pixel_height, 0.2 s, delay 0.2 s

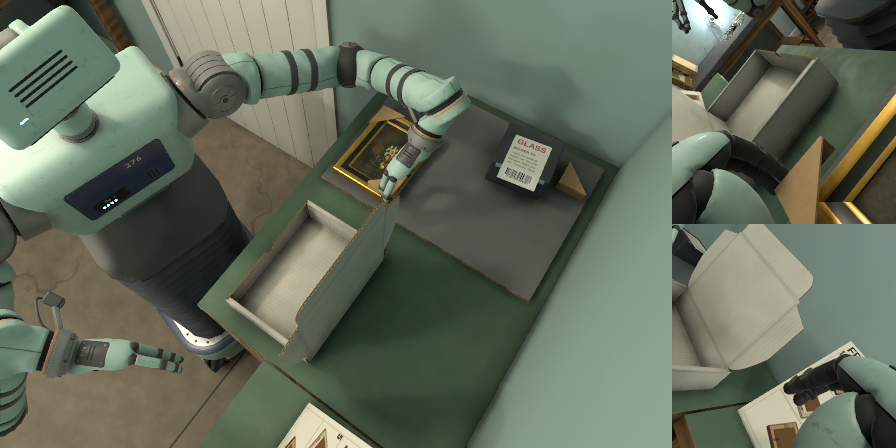R -325 749 132, 34 94 -3, 94 -34 -9, 81, tips 13 -10 103, 18 89 104, 3 90 105. L 81 857 501, 0 100 0, 68 0 73, 55, tips 13 -6 104, 18 -74 105, 3 -74 105. Base. Camera 925, -5 90 43, 100 5 0

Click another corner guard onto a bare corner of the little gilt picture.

R151361176t500500500i500500500m500500500 L395188047500501500485t500498500i500502500m500500500 B500500500
